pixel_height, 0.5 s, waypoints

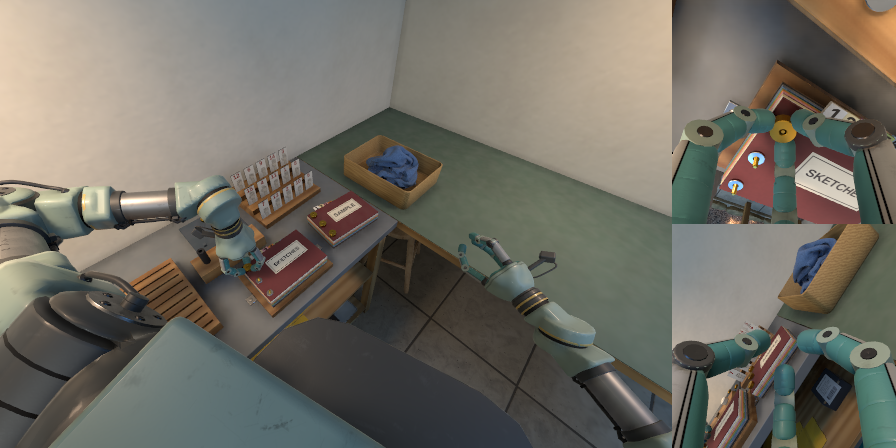R 332 505 382, -39 2 92, 10 99 2, 26, tips 0 -21 146, 18 10 146, -18 11 146. L -232 576 363, 0 100 0, -31 0 95, 16, tips 0 15 146, 14 -9 146, -15 -8 146. Base. Head 28 48. Camera 646, 0 75 66, 100 0 0

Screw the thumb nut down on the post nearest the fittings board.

R471243141500500500501t500499499i500500500m500500500 L246265071500637499485t500487493i485511491m518507490 E495500
